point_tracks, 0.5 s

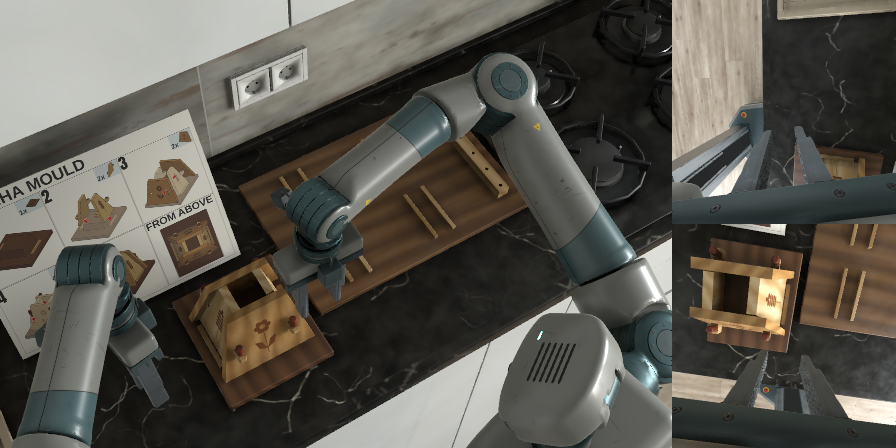R -28 122 1431, -2 54 84, 86 -43 29, 48. L -269 238 1300, 14 68 72, -64 -49 59, 33. Base. Camera 1430, 1 -54 -84
0: (317.3, 261.0, 1.330)
1: (298.7, 308.7, 1.421)
2: (335.6, 289.4, 1.441)
10: (124.2, 337.9, 1.214)
11: (140.8, 376.0, 1.315)
12: (159.5, 397.7, 1.284)
base: (0.000, 0.000, 0.000)

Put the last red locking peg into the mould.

0: (372.2, 202.0, 1.310)
1: (350.1, 254.4, 1.401)
2: (386.7, 235.5, 1.421)
10: (124.4, 337.5, 1.214)
11: (140.9, 375.8, 1.315)
12: (159.7, 397.5, 1.284)
